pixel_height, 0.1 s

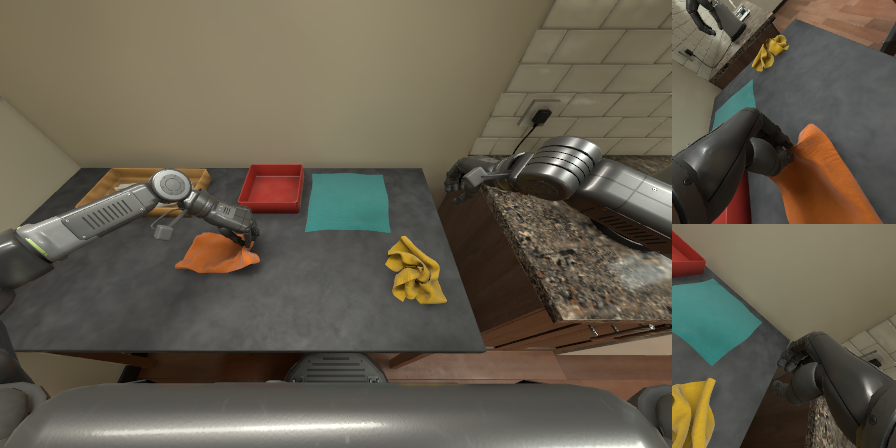R 288 390 388, -2 99 14, -13 -14 98, 22, tips 15 29 124, 21 65 125, 4 65 125, -13 65 122, -28 67 109. L -248 525 333, 0 100 0, -100 0 0, 0, tips 15 -37 124, 21 -51 126, 2 -50 125, -13 -47 122, -28 -49 110. Base. Head 0 53. Camera 593, 0 80 60, 100 0 0

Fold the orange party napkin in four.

R453193203500500500501t500500500i500501501m500500500r500500500l500500500 L256244055500500500500t504464482i498521490m503510495r500500500l500500500 B500500500
